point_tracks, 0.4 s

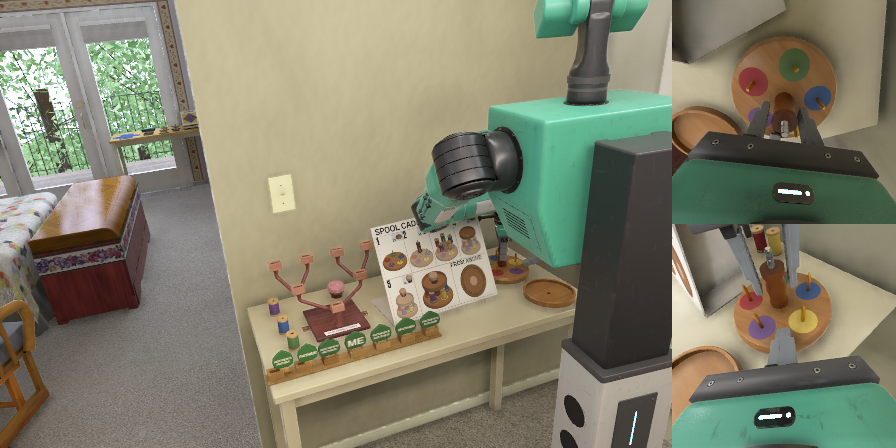R 656 134 1657, -75 47 47, 29 -41 87, 0. L 577 104 1667, 9 92 39, 21 -40 90, 41. Base. Camera 849, -9 -92 -38
0: (559.2, 246.5, 1.601)
1: (525.6, 263.3, 1.648)
2: (525.3, 260.5, 1.666)
10: (502.8, 221.2, 1.621)
11: (500.3, 249.1, 1.695)
12: (502.2, 257.1, 1.640)
base: (0.000, 0.000, 0.000)

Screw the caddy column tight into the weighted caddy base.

0: (559.0, 249.4, 1.603)
1: (526.1, 266.9, 1.650)
2: (525.7, 264.1, 1.668)
10: (503.0, 221.5, 1.622)
11: (500.9, 250.6, 1.687)
12: (501.8, 256.1, 1.649)
